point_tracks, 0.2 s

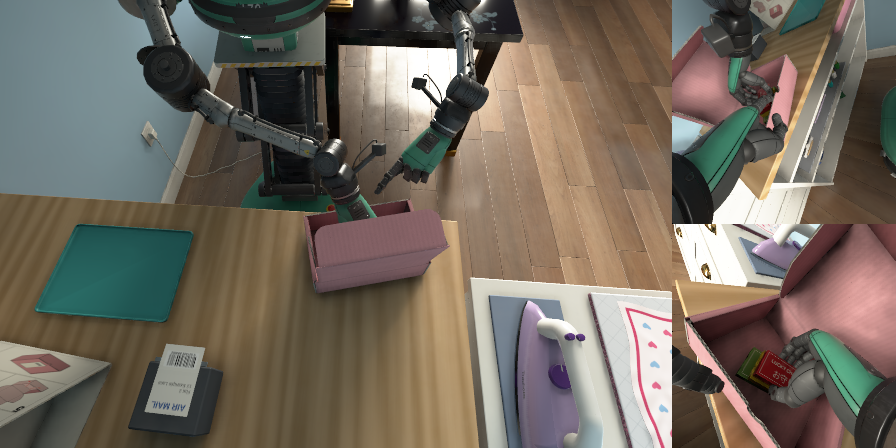R 66 37 774, 2 47 88, 55 73 -41, 41, tips 16 16 124, 21 72 126, 3 72 125, -13 72 122, -28 69 109. L 172 -112 823, 0 48 88, 73 -60 33, 0, tips 32 -83 88, 27 -144 97, 5 -40 64, -10 -37 59, -21 -38 54. Base. Camera 1551, -2 -47 -88
0: (367.4, 212.6, 0.668)
1: (356.3, 229.3, 0.786)
2: (372.4, 249.7, 0.761)
3: (0.016, 0.016, 0.124)
4: (0.021, 0.072, 0.126)
5: (0.003, 0.072, 0.125)
6: (-0.013, 0.072, 0.122)
7: (-0.028, 0.069, 0.109)
10: (417.9, 141.2, 0.718)
11: (409.8, 173.6, 0.826)
12: (404.3, 178.3, 0.819)
13: (0.032, -0.083, 0.088)
14: (0.027, -0.144, 0.097)
15: (0.005, -0.040, 0.064)
16: (-0.010, -0.037, 0.059)
17: (-0.021, -0.038, 0.054)
base: (0.000, 0.000, 0.000)

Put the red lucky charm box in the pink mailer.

0: (367.5, 212.6, 0.668)
1: (356.1, 229.0, 0.787)
2: (372.7, 250.1, 0.761)
3: (0.016, 0.015, 0.124)
4: (0.021, 0.074, 0.126)
5: (0.003, 0.074, 0.125)
6: (-0.013, 0.074, 0.122)
7: (-0.028, 0.071, 0.109)
10: (417.9, 141.2, 0.717)
11: (409.8, 173.6, 0.826)
12: (404.3, 178.3, 0.819)
15: (0.006, -0.040, 0.064)
16: (-0.011, -0.036, 0.059)
